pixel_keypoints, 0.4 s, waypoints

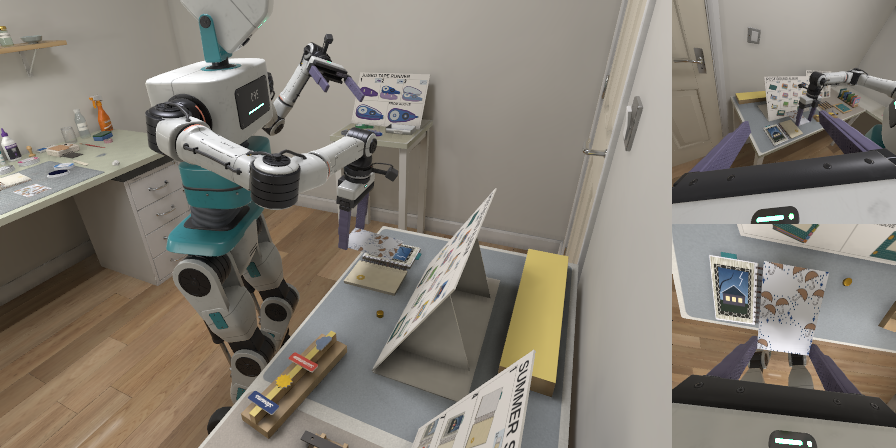R 43 28 1121, -6 84 53, -44 46 -77, 96. L 25 -419 1338, 39 71 -59, -81 -4 -59, 128. Base. Camera 704, -6 -87 -49

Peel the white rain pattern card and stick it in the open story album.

R520468511525511508508541514 L492274500 B500500500
